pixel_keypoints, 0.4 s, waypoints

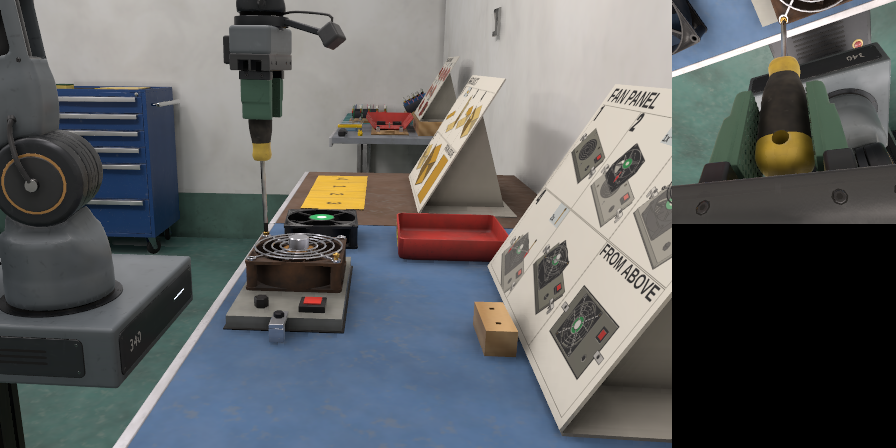R -97 -153 823, -2 97 25, -22 24 -94, 31. Base. Camera 288, 1 -97 -25

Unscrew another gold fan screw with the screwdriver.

R427190502426329496429333507 B500500500
